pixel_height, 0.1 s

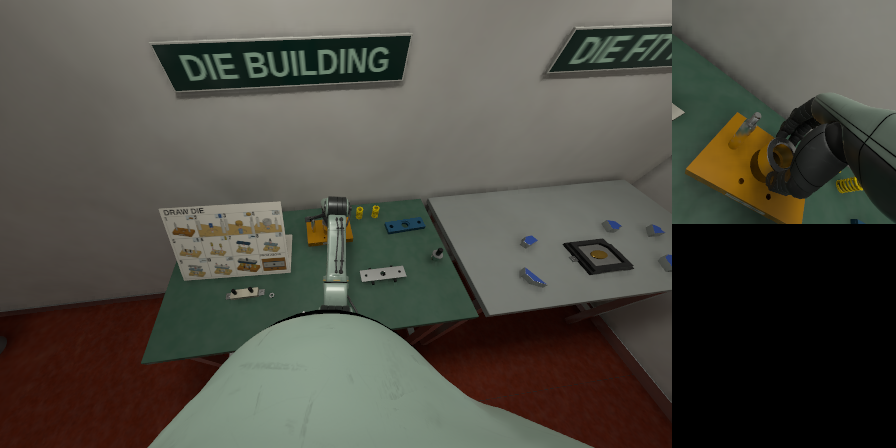R -31 758 604, 1 100 2, -14 -2 99, 49, tips 19 21 149, 31 89 150, 8 90 150, -14 51 67. Base. Head -6 52. Camera 846, 0 79 61, 100 0 0

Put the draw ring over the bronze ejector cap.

R328221087501500499485t503526495i499488498m500486496r500501500
